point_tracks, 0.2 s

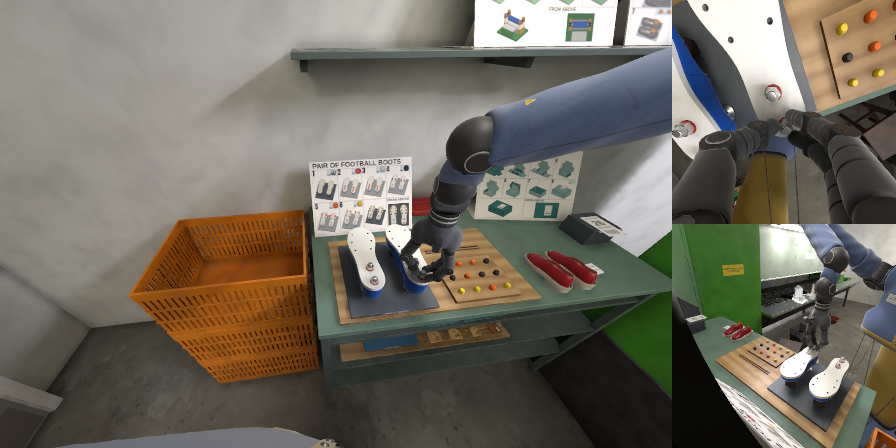R 237 128 614, 0 77 64, 95 19 -24, 8, tips 0 -17 176, 15 10 178, -15 16 178. Base. Camera 639, 0 -77 -64
0: (433.6, 237.6, 0.538)
1: (416.2, 268.3, 0.618)
2: (426.9, 270.8, 0.611)
3: (0.000, -0.017, 0.176)
4: (0.015, 0.010, 0.178)
5: (-0.015, 0.016, 0.178)
base: (0.000, 0.000, 0.000)

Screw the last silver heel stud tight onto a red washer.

0: (433.7, 238.1, 0.539)
1: (418.2, 268.0, 0.620)
2: (425.1, 271.8, 0.610)
3: (0.000, -0.004, 0.171)
4: (0.015, 0.002, 0.174)
5: (-0.015, 0.007, 0.174)
